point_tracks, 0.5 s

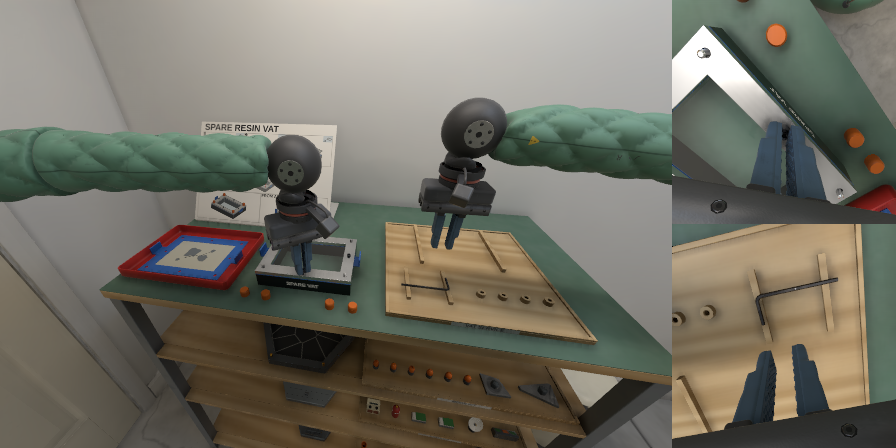R 209 34 480, 0 86 51, -99 -8 13, 16. L -67 85 489, 0 86 52, -89 24 -40, 6. Base. Camera 379, 0 -86 -51
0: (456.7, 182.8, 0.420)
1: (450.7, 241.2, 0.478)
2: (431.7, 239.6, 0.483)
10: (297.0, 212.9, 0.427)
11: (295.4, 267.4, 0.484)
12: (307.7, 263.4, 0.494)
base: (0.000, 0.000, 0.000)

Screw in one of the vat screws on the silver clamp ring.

0: (456.8, 182.8, 0.420)
1: (450.8, 241.2, 0.478)
2: (431.7, 239.6, 0.483)
10: (297.3, 213.6, 0.428)
11: (298.2, 264.0, 0.495)
12: (305.6, 267.8, 0.485)
